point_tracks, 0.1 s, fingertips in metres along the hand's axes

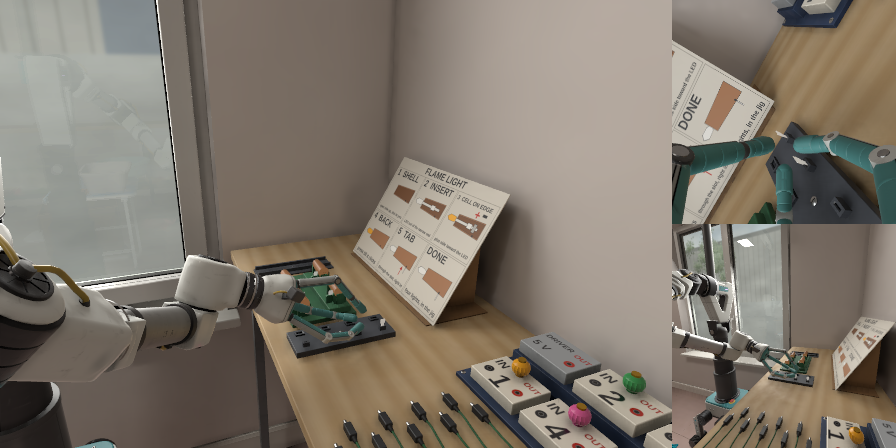R 39 175 838, 84 30 45, -40 91 15, 20, tips 0 -17 200, 15 8 199, -14 9 200. Base. Camera 492, 0 -95 -33
0: (299.5, 302.7, 0.783)
1: (360.0, 307.0, 0.835)
2: (351.4, 325.8, 0.841)
3 thumb: (0.000, -0.017, 0.200)
4 index: (0.015, 0.008, 0.199)
5 middle: (-0.014, 0.009, 0.200)
base: (0.000, 0.000, 0.000)

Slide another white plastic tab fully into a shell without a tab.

0: (299.3, 307.8, 0.788)
1: (359.5, 311.8, 0.839)
2: (350.9, 330.5, 0.845)
4 index: (0.015, 0.009, 0.199)
